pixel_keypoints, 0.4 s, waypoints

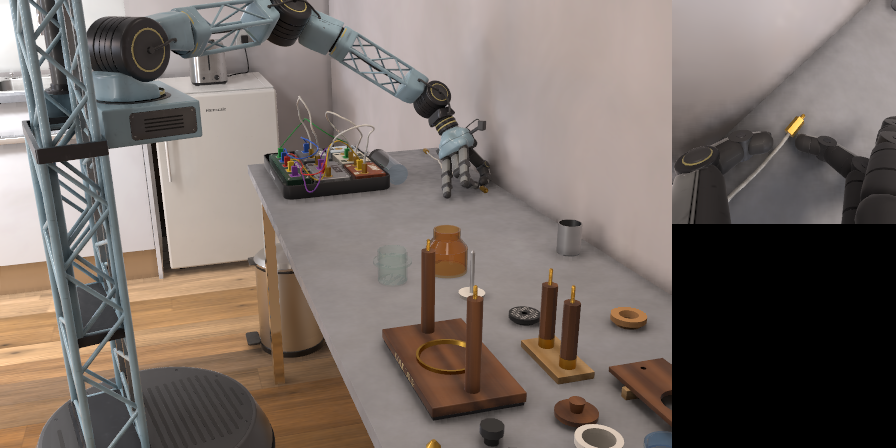R 392 -103 2013, 45 88 -17, -62 17 -76, 26, tips 0 -25 158, 30 124 158, 0 24 160, -30 124 157. Base. Camera 599, -3 -94 -33

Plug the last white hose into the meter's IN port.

R621387500645441497639444502t500505500i500501499m500492500r500500500 B500500500
